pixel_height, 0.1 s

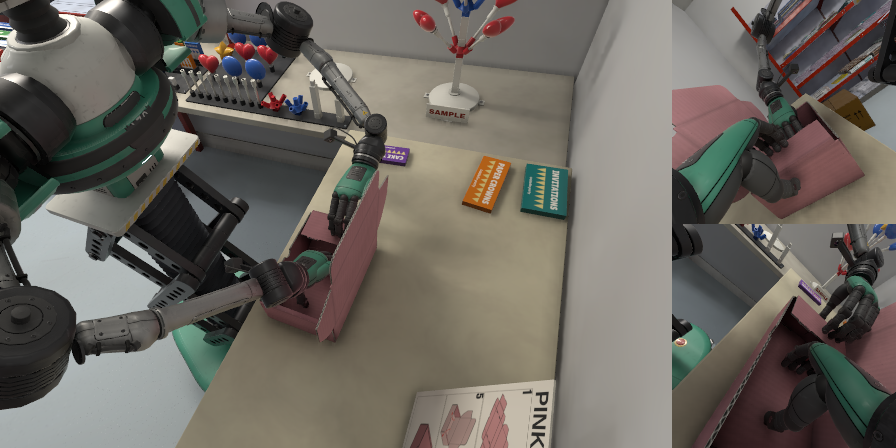R -132 756 416, 5 100 -1, 41 -1 91, 72, tips 15 2 124, 21 87 125, 4 91 125, -13 91 122, -27 91 108. L -64 696 527, -19 86 -46, 35 50 79, 49, tips 15 -15 124, 21 -78 125, 4 -79 125, -12 -78 122, -28 -81 109. Base. Camera 773, -9 79 61, 99 11 0

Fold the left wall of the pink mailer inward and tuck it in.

R313287004500500500499t500503501i499502500m500499500r500500500l499501500 L342225076500500500498t500499500i500500500r500500500l501501500 B500500500
